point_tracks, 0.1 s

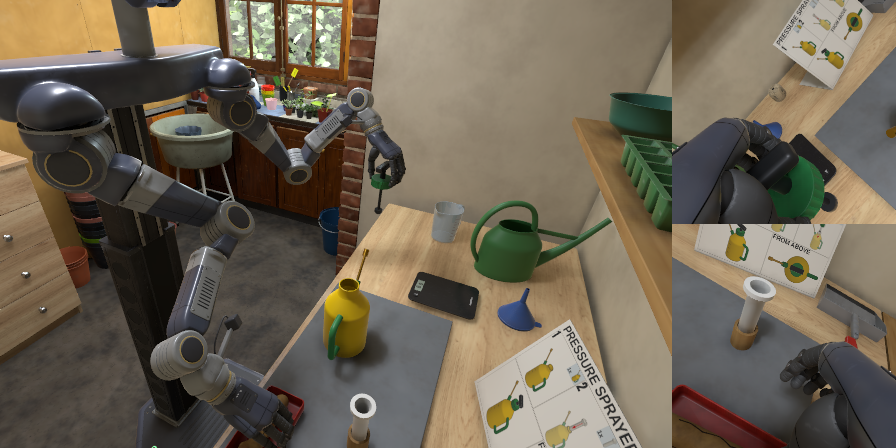R -135 381 717, 4 73 68, 93 22 -30, 72, tips 15 4 124, 21 90 126, 4 90 126, -13 91 122, -27 89 109. L 139 -136 1105, -5 86 51, -77 -36 53, 56, tips 15 -12 125, 21 -84 126, 4 -83 125, -13 -76 121, -28 -78 109. Base. Camera 855, 5 -86 -51
0: (253.9, 392.3, 0.635)
1: (245.6, 409.6, 0.730)
2: (286.8, 427.2, 0.703)
3: (0.015, 0.004, 0.124)
4: (0.021, 0.090, 0.126)
5: (0.004, 0.090, 0.126)
6: (-0.013, 0.091, 0.122)
7: (-0.027, 0.089, 0.109)
10: (386.0, 138.9, 1.043)
11: (370.8, 174.1, 1.125)
12: (391.8, 181.6, 1.085)
13: (0.015, -0.012, 0.125)
14: (0.021, -0.084, 0.126)
15: (0.004, -0.083, 0.125)
16: (-0.013, -0.076, 0.121)
17: (-0.028, -0.078, 0.109)
base: (0.000, 0.000, 0.000)

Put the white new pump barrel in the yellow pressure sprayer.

0: (278.4, 370.6, 0.627)
1: (263.0, 396.2, 0.713)
2: (307.3, 411.1, 0.691)
3: (0.015, 0.003, 0.124)
5: (0.004, 0.091, 0.126)
7: (-0.028, 0.092, 0.108)
10: (385.9, 138.8, 1.043)
11: (372.7, 174.7, 1.121)
12: (389.6, 180.8, 1.089)
13: (0.018, -0.048, 0.116)
14: (0.020, -0.060, 0.121)
15: (0.005, -0.070, 0.123)
